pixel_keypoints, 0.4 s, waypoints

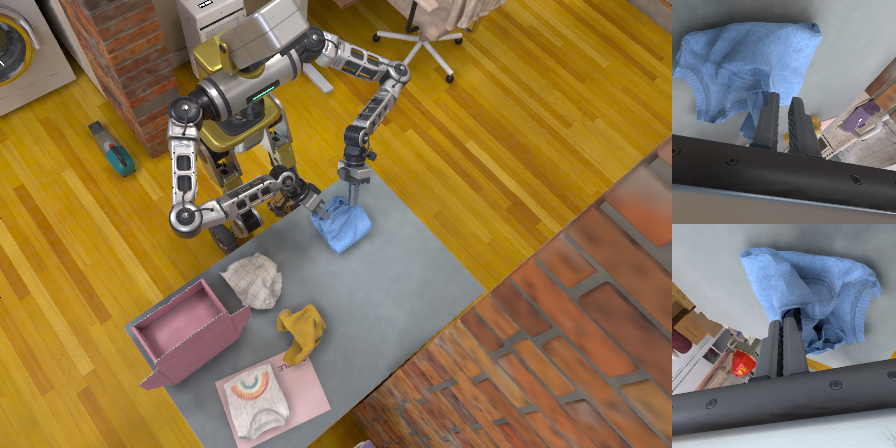R -33 -28 1613, 57 49 66, -55 -37 75, 2. L 50 -72 1642, -5 91 41, 55 37 -75, 11. Base. Camera 1546, 8 -42 -90

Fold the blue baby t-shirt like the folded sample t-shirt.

R462449504488483503485480498 L516403503519462496511455504 B500500500
